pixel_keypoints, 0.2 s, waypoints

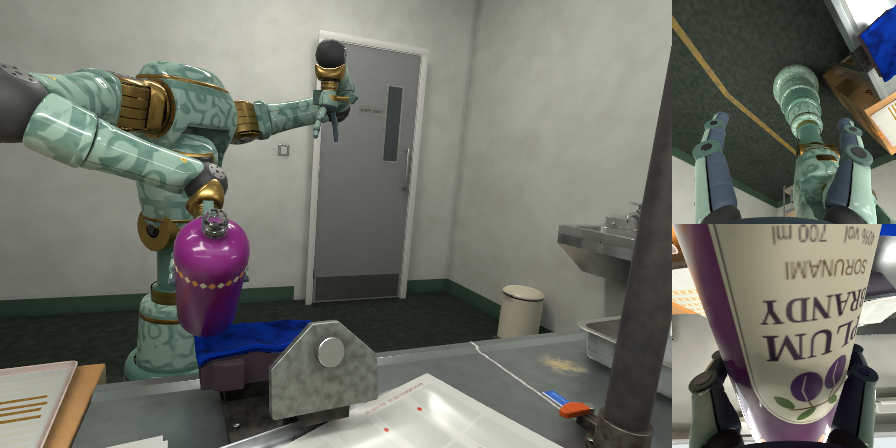R -166 70 509, 22 77 -60, 93 1 36, 78, tips 0 -43 97, 0 46 97. L -21 -197 873, -6 99 16, -44 12 -89, 83, tips 0 50 96, 0 -49 97. Camera 357, 6 -99 -16

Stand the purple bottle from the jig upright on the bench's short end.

R355491500318583479388579468t500538496i500447492 L493284500478365500499370500
